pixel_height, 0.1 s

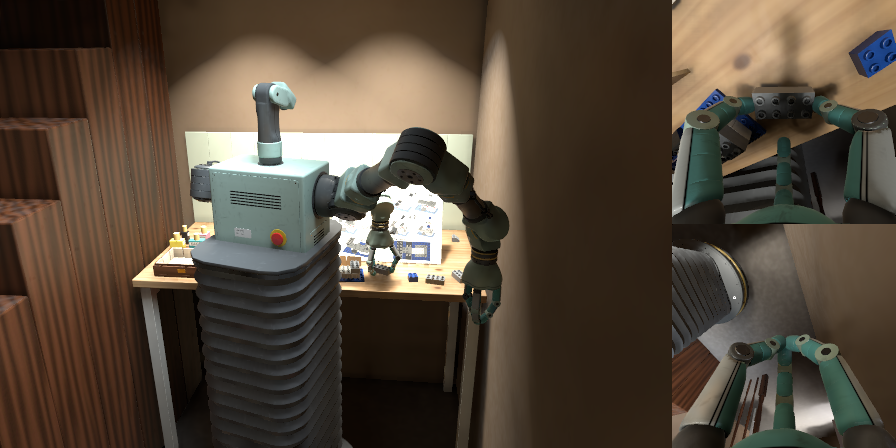R 336 642 1095, 0 100 0, 53 0 -85, 0, tips 0 -5 146, 5 7 147, -8 6 147. L 143 767 1644, 0 100 0, 99 0 -14, 65, tips 0 43 147, 37 -23 147, -31 -18 146. Base. Camera 810, 0 34 94, 100 1 0

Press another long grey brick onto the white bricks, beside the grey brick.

R477316168t500503499i495496498m504498498 L378267046500500500485t500495499i494506499m500500500 B500500500
